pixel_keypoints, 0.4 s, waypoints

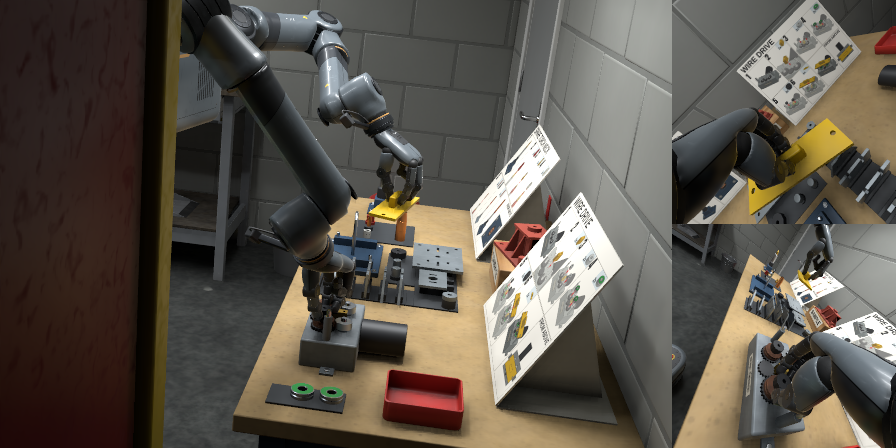R -21 142 1514, -3 92 39, 53 -32 78, 21, tips 17 29 123, 25 66 125, 6 66 125, -14 43 57. L 126 -57 1832, -9 95 30, -92 -20 33, 7, tips 17 -34 123, 24 -58 125, 6 -57 125, -14 -43 56. Base. Camera 1534, 10 -95 -30

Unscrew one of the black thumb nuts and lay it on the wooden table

R487519500474623499499609498t500493500i501506500m500506500r500498506 L566372500555455499564458501t506462479i498526487m500520489r500500500 B500500500
